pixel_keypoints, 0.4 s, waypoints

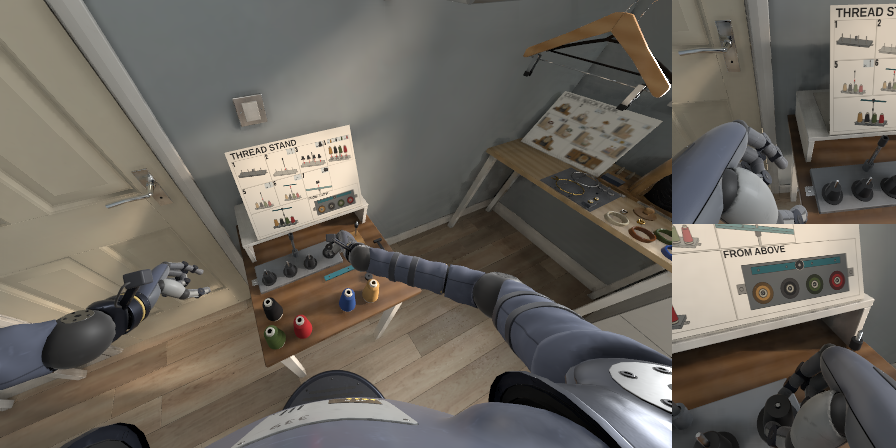R -21 85 818, -56 40 72, 25 -75 61, 14, tips 15 26 124, 15 66 125, 6 45 63, -10 43 56, -22 42 51. L -319 134 530, 47 26 84, 59 62 -52, 27, tips 15 -18 124, 15 -76 125, 6 -43 74, -10 -40 66, -21 -40 59. Base. Camera 765, 0 -63 -77

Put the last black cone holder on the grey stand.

R513523527493543530494537519t501511497i502488496m500500500r500500500l500500500 L304579500368596496362570503t500500500i500500500m500500500r500500500l499500499 B500500500
